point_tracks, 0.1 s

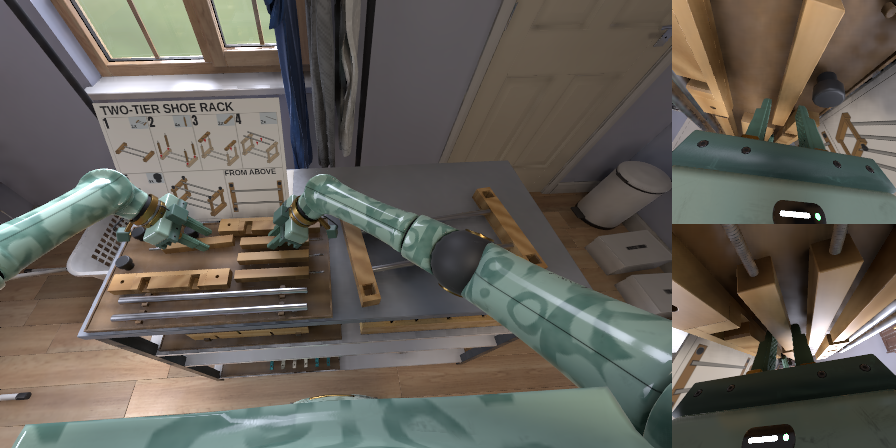R -156 39 672, -64 48 60, 6 81 -59, 21. L -325 37 662, 49 46 74, -14 -80 59, 35. Base. Camera 595, 0 -59 -81
0: (299.5, 214.6, 0.601)
1: (273.1, 231.8, 0.684)
2: (271.9, 245.7, 0.660)
10: (154.9, 214.3, 0.573)
11: (204.7, 229.0, 0.678)
12: (201.3, 247.5, 0.645)
base: (0.000, 0.000, 0.000)

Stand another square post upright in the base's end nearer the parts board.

0: (299.4, 214.6, 0.600)
1: (272.7, 235.2, 0.678)
2: (272.1, 242.0, 0.666)
10: (157.9, 218.0, 0.583)
11: (206.5, 231.8, 0.688)
12: (203.4, 250.1, 0.655)
